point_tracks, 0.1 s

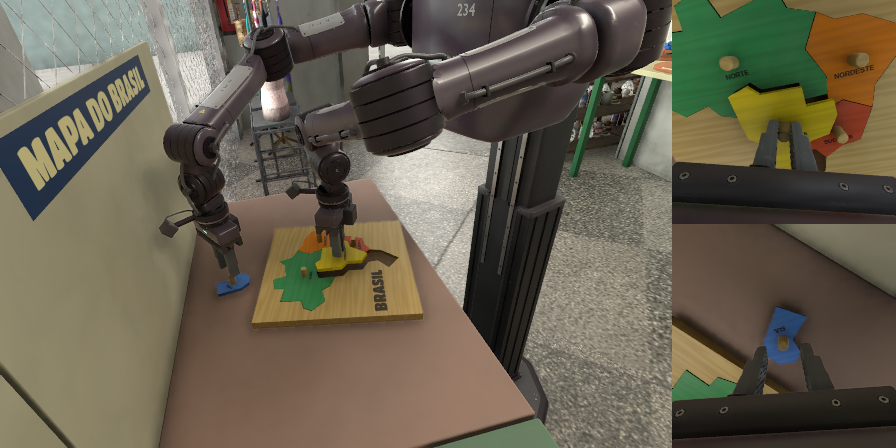R -237 94 827, 9 84 54, -69 -34 64, 36. L 5 56 846, 9 84 54, 33 -53 78, 12. Base. Camera 1382, -9 -84 -54
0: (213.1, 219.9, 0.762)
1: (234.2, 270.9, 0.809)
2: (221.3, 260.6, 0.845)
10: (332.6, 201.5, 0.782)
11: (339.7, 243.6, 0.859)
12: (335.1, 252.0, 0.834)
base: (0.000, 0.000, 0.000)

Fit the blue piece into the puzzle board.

0: (213.6, 220.1, 0.762)
1: (234.7, 271.1, 0.809)
2: (221.8, 260.7, 0.844)
10: (332.8, 201.6, 0.781)
11: (339.0, 245.2, 0.853)
12: (336.1, 250.5, 0.837)
